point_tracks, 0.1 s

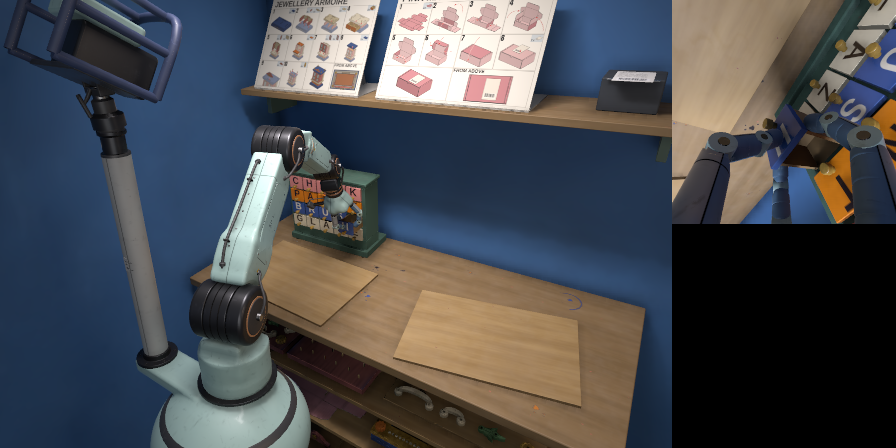R 32 2 1521, 25 69 68, 48 -70 53, 35, tips 0 -10 142, 31 13 146, -31 13 145. Base. Camera 871, -6 -88 -47
0: (335.9, 198.1, 1.440)
1: (340.6, 229.5, 1.506)
2: (348.3, 218.1, 1.536)
3: (0.000, -0.010, 0.142)
4: (0.031, 0.013, 0.146)
5: (-0.031, 0.013, 0.145)
base: (0.000, 0.000, 0.000)

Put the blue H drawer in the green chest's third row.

0: (337.9, 196.7, 1.448)
1: (343.6, 226.4, 1.519)
2: (349.2, 218.1, 1.541)
3: (0.000, -0.007, 0.140)
4: (0.008, 0.009, 0.139)
5: (-0.009, 0.009, 0.138)
